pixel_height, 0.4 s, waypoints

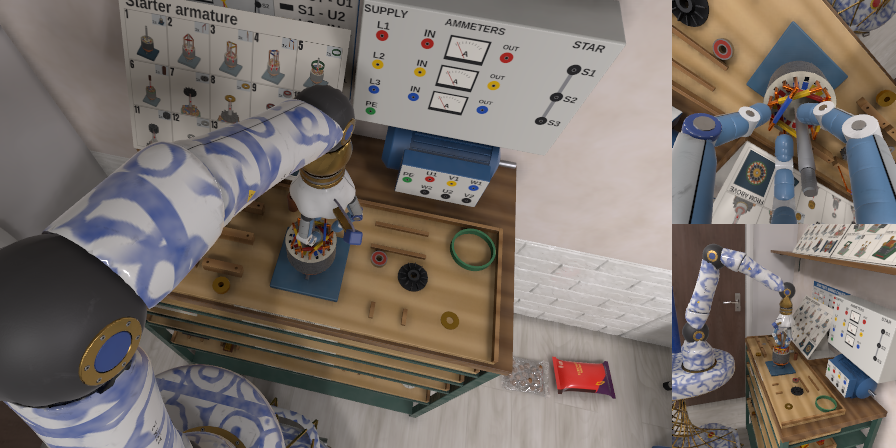R 4 625 345, 2 100 2, -100 2 4, 27, tips 0 -22 147, 18 11 147, -19 11 147. Base. Camera 797, 4 87 48, 100 -4 0

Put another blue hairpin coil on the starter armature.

R293188253499506500502t500500500i501501500m499501500 B500500500
